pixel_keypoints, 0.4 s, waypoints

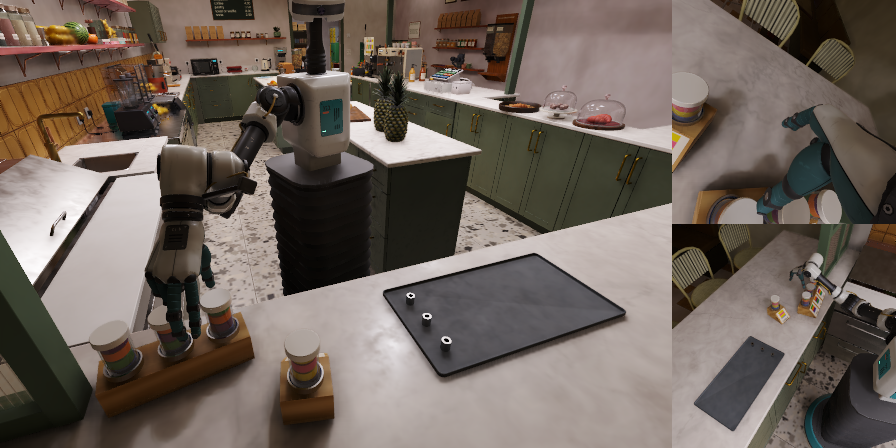R -220 131 545, 2 88 48, 6 48 -88, 96, tips 15 -13 123, 23 101 126, 6 107 125, -10 41 65, -22 39 59. Base. Camera 580, -2 -88 -48

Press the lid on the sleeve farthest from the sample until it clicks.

R414507536428570529420638536t500501500i500504498m500500500r500500500l500500499 B500500500
